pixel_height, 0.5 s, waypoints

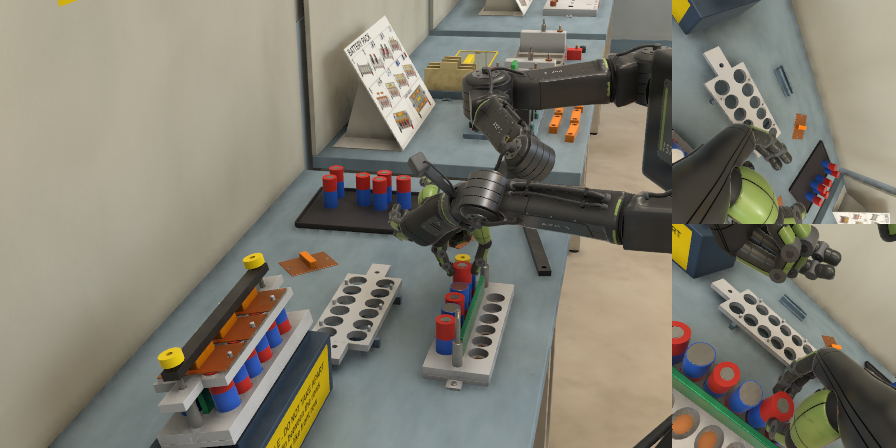R 185 725 1439, 0 100 0, -98 0 21, 24, tips 15 26 124, 24 65 126, 7 65 125, -10 43 56, -22 42 51. L 100 577 1396, -6 0 100, 61 -79 4, 46, tips 15 -16 124, 24 -77 125, 7 -77 125, -10 -41 66, -21 -39 60. Base. Camera 822, -2 40 91, 100 4 0

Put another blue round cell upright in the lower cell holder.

R461272085500501501485t503526491i498486495m500490496r500500500l501499500 L412197245500500500501t500500500i500500500m500500500r500500500l500501500 B500500500
